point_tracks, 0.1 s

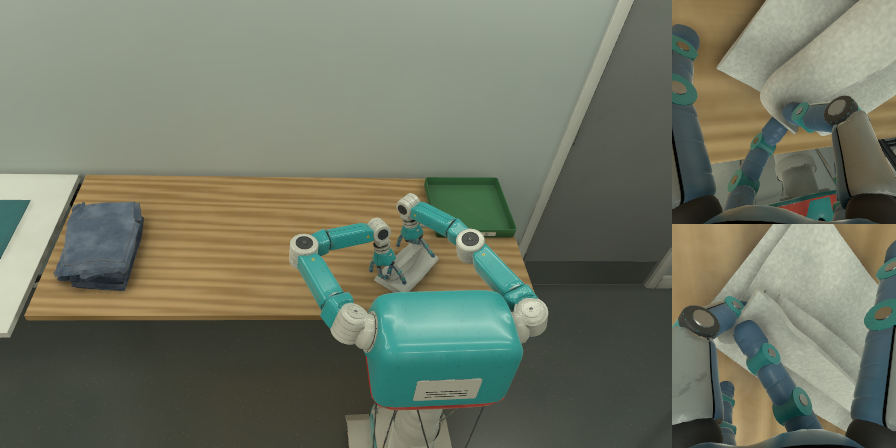R 306 101 2163, 18 80 57, -62 54 -56, 0, tips 0 -31 122, 84 0 118, 0 -31 103, -75 0 122. L 191 194 2062, 19 81 55, 63 -54 57, 0, tips 0 8 119, 76 0 122, 0 -5 118, -75 0 122. Base. Camera 1643, 4 -70 -71
0: (410.0, 224.3, 2.094)
1: (414.7, 247.4, 2.168)
2: (411.9, 250.3, 2.157)
3: (0.000, -0.031, 0.122)
4: (0.084, 0.000, 0.118)
5: (0.000, -0.031, 0.103)
6: (-0.075, 0.000, 0.122)
10: (381.6, 249.7, 1.996)
11: (387.9, 273.4, 2.068)
12: (384.8, 276.6, 2.056)
13: (0.000, 0.008, 0.119)
14: (0.076, 0.000, 0.122)
15: (0.000, -0.005, 0.118)
16: (-0.075, 0.000, 0.122)
base: (0.000, 0.000, 0.000)

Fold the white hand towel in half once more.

0: (410.5, 224.1, 2.092)
1: (415.2, 247.2, 2.166)
2: (412.4, 250.2, 2.155)
3: (0.000, -0.002, 0.107)
4: (0.085, 0.000, 0.117)
5: (0.000, -0.039, 0.092)
10: (382.2, 249.5, 1.992)
11: (388.5, 273.3, 2.064)
12: (385.4, 276.4, 2.052)
13: (0.000, -0.015, 0.100)
14: (0.076, 0.000, 0.121)
15: (0.000, 0.025, 0.088)
base: (0.000, 0.000, 0.001)
